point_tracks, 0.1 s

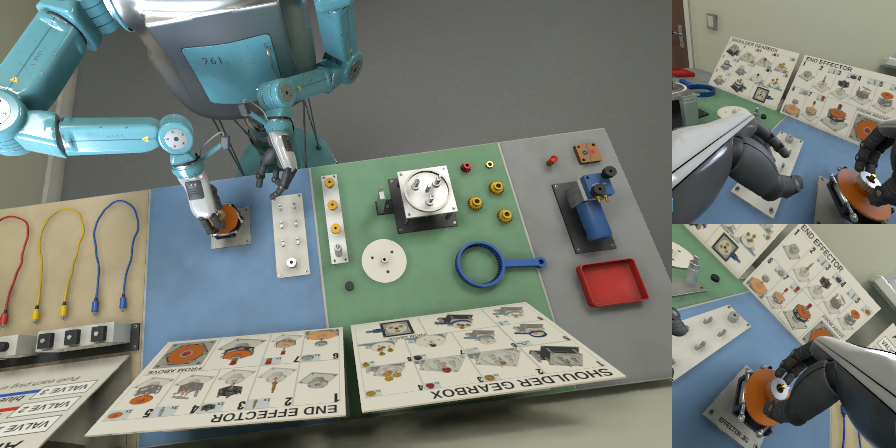R -283 -21 888, 4 33 94, 14 93 -33, 35, tips 15 22 125, 24 72 125, 6 72 125. L -169 -87 901, -51 78 36, -75 -61 25, 18, tips 15 -24 124, 15 -71 126, 6 -44 74. Base. Camera 1734, -5 -33 -94
0: (197.8, 194.2, 0.775)
1: (217.1, 203.8, 0.897)
2: (217.8, 224.9, 0.879)
3: (0.015, 0.022, 0.125)
4: (0.024, 0.072, 0.125)
5: (0.006, 0.072, 0.125)
10: (288.9, 145.7, 0.857)
11: (260.5, 183.0, 0.906)
12: (271.5, 192.2, 0.896)
13: (0.015, -0.024, 0.124)
14: (0.015, -0.071, 0.126)
15: (0.006, -0.044, 0.074)
base: (0.000, 0.000, 0.000)

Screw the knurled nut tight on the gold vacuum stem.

0: (197.8, 194.1, 0.774)
1: (211.8, 205.7, 0.896)
2: (223.1, 223.1, 0.879)
3: (0.015, 0.021, 0.125)
10: (288.9, 145.7, 0.857)
11: (260.4, 183.0, 0.906)
12: (271.4, 192.2, 0.896)
15: (0.006, -0.044, 0.073)
